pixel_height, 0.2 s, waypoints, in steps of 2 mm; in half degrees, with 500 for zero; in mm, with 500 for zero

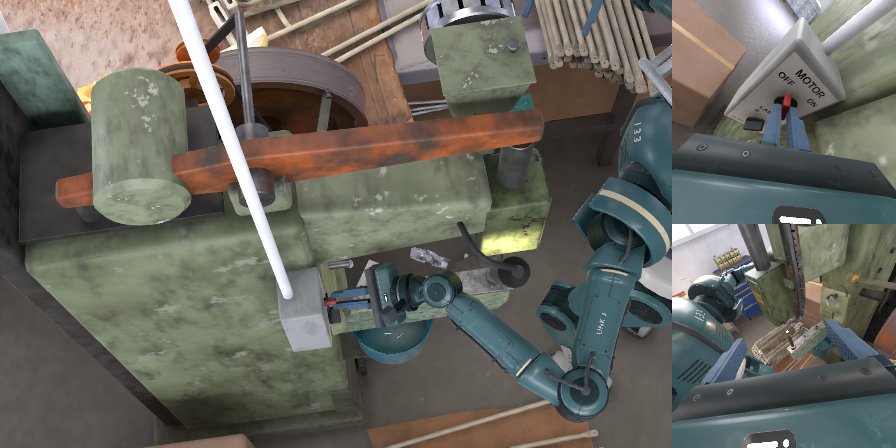R 295 1598 1135, -40 34 -85, -90 5 44, 110. L -139 1744 626, -92 38 6, -16 -52 84, 9. Camera 2882, -8 91 41, 100 8 0

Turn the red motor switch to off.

R555019642 L338299569522490499491
